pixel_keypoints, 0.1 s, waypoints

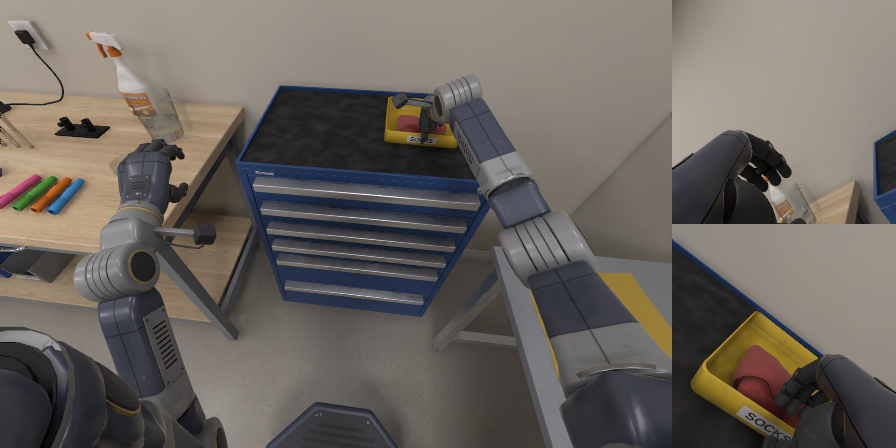R 236 -247 743, 4 42 91, 17 -90 41, 29, tips 15 25 125, 21 69 125, 4 68 125, -13 69 122, -27 71 109. L -300 -100 529, -12 -26 96, 8 96 27, 42, tips 15 -18 124, 21 -76 125, 4 -75 126, -13 -76 122, -28 -78 109. Base. Head 7 50. Camera 661, 0 -64 -77

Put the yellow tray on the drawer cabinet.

R597315517584377517585361512t500503500i500498500m500498500r500498500l500498500 L310429501347443500340399503t500500500i500500500m500500500r500500500l500501500 B499500500 E500498
